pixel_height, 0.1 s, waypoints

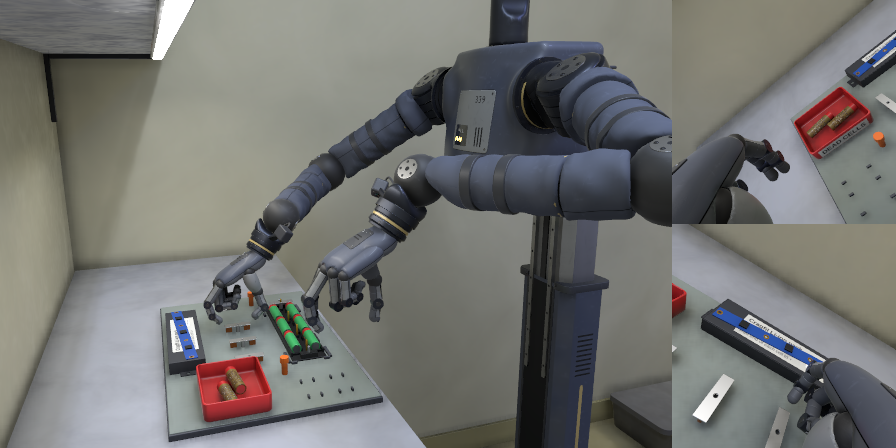R -198 442 1049, 5 98 -17, -95 0 -31, 36, tips 15 12 112, 15 82 114, 7 44 74, -10 40 66, -21 39 60. L 11 323 774, 0 100 -1, 95 1 31, 72, tips 15 -4 124, 23 -90 125, 6 -90 125, -10 -40 66, -21 -39 59. Base. Camera 477, 0 23 97, 100 1 0

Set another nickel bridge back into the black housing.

R237325022500501500501t500500500m500500499r500500498l500500500 L345316154500500500499t500500500i500499500m500500500r500500500l500500500 B500500501
